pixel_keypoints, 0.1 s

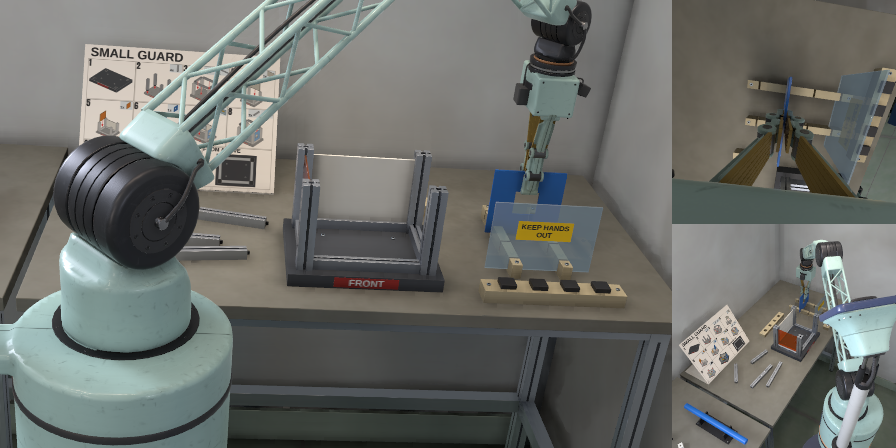R 395 -83 1987, -9 90 44, 9 44 -89, 3. Base. Camera 888, 9 -89 -44

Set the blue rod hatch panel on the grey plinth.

R704341495692421494693426496 B500500500
